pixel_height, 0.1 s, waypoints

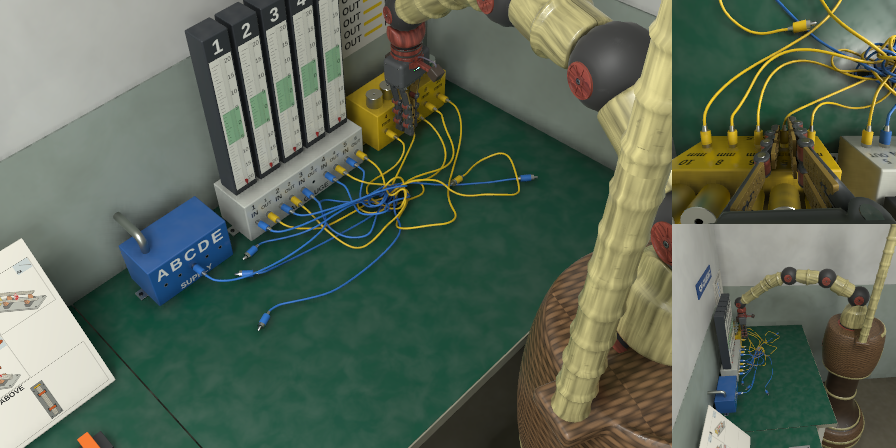R 87 1127 1316, 3 100 -3, -70 -1 -72, 12. Base. Camera 1186, -5 74 67, 100 6 0

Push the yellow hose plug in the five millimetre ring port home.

R407120060502500502488 B500500500
